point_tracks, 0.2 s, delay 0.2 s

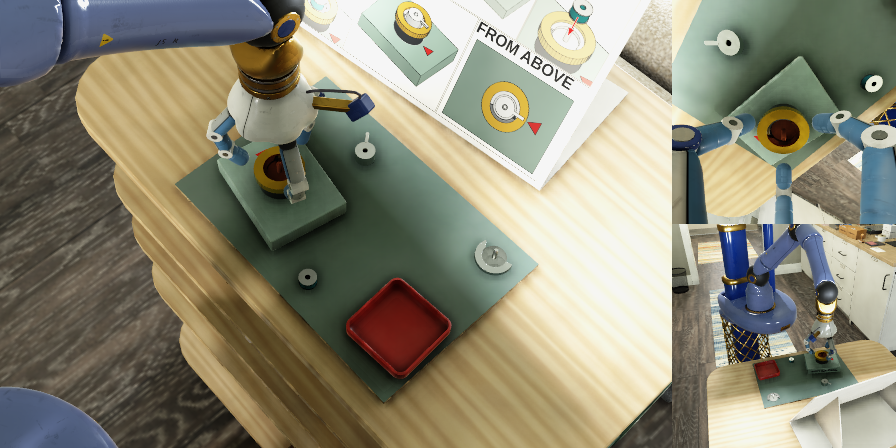R -64 -70 1028, 0 49 87, -60 70 -39, 65, tips 0 -41 143, 35 20 143, -35 20 142. Base. Camera 933, 0 -49 -87
0: (270.7, 94.2, 0.923)
1: (300.7, 134.9, 1.044)
2: (252.7, 185.9, 1.011)
3: (0.000, -0.041, 0.143)
4: (0.035, 0.020, 0.143)
5: (-0.035, 0.020, 0.142)
base: (0.000, 0.000, 0.000)

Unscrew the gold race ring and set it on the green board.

0: (272.2, 106.8, 0.942)
1: (301.6, 145.1, 1.063)
2: (254.4, 195.8, 1.030)
4: (0.035, 0.020, 0.142)
